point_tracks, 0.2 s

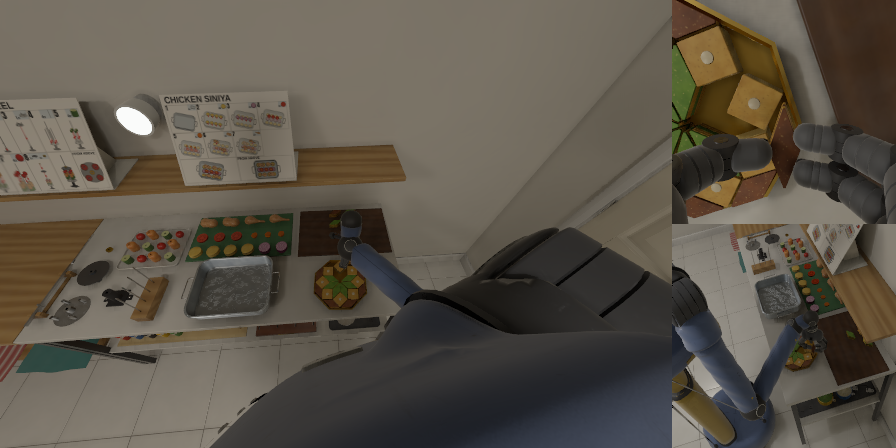R 55 153 1001, 0 63 78, 38 -72 58, 15, tips 0 -21 159, 15 16 160, -15 18 160. Base. Head -29 52. Camera 949, 0 -62 -79
0: (348.6, 242.2, 0.907)
1: (345.9, 260.4, 0.990)
2: (348.7, 254.1, 1.011)
3: (0.000, -0.021, 0.159)
4: (0.015, 0.016, 0.160)
5: (-0.015, 0.018, 0.160)
base: (0.000, 0.000, 0.000)
head: (-0.500, 0.900)

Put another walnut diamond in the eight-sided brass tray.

0: (348.4, 243.3, 0.912)
1: (346.2, 259.8, 1.001)
2: (348.0, 256.2, 1.012)
3: (0.000, -0.017, 0.156)
4: (0.015, 0.013, 0.159)
5: (-0.015, 0.014, 0.158)
head: (-0.498, 0.900)
